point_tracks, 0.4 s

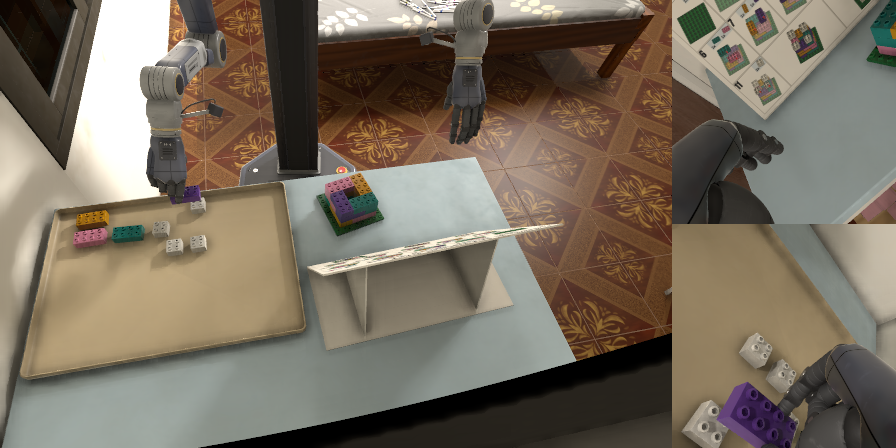R -358 -71 931, -24 57 79, 23 82 -52, 14, tips 15 26 124, 15 66 125, 7 45 63, -10 42 57, -22 41 52. L 285 -253 1018, -3 54 84, -3 -84 54, 96, tips 15 12 123, 21 -106 124, 4 -106 125, -12 -107 122, -28 -104 102. Base. Camera 836, 4 -55 -84
0: (173.8, 154.5, 0.837)
1: (177.1, 185.7, 0.940)
2: (177.5, 197.5, 0.922)
3: (0.015, 0.026, 0.124)
4: (0.015, 0.066, 0.125)
5: (0.007, 0.045, 0.063)
6: (-0.010, 0.042, 0.057)
7: (-0.022, 0.041, 0.052)
10: (464.4, 80.8, 0.917)
11: (445.9, 105.1, 1.049)
12: (454.2, 138.1, 0.987)
13: (0.015, 0.012, 0.123)
14: (0.021, -0.106, 0.124)
15: (0.004, -0.106, 0.125)
16: (-0.012, -0.107, 0.122)
17: (-0.028, -0.104, 0.102)
base: (0.000, 0.000, 0.000)

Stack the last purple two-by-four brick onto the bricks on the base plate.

0: (222.1, 147.0, 0.841)
1: (220.4, 181.4, 0.940)
2: (221.6, 188.2, 0.930)
3: (0.019, 0.060, 0.111)
4: (0.021, 0.034, 0.111)
6: (-0.010, 0.044, 0.056)
7: (-0.021, 0.041, 0.051)
10: (464.3, 80.7, 0.917)
11: (445.9, 105.1, 1.049)
12: (454.2, 138.0, 0.986)
16: (-0.013, -0.107, 0.122)
base: (0.000, 0.000, 0.001)
